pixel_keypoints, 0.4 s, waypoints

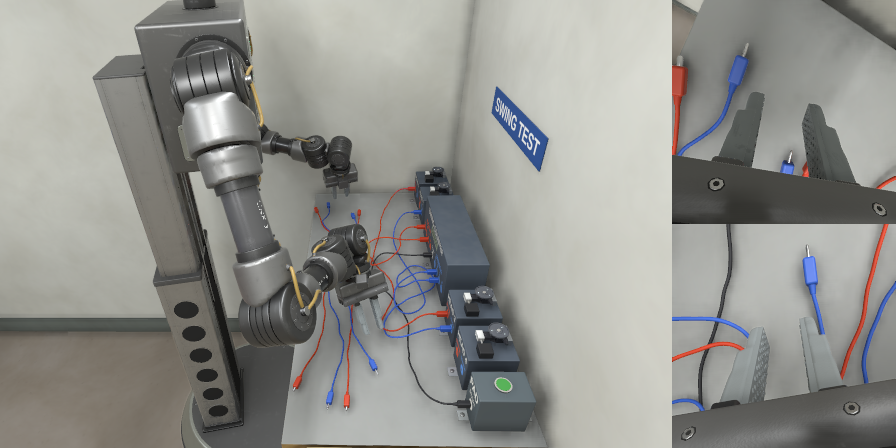R 85 238 985, 28 95 12, -91 30 -27, 26. L 16 -107 1503, 2 59 81, 97 -22 14, 32. Base. Camera 1590, -3 -83 -56

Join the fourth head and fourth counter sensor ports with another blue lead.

R520597475540668471521677471 L500429492501455500487460493 B500500500
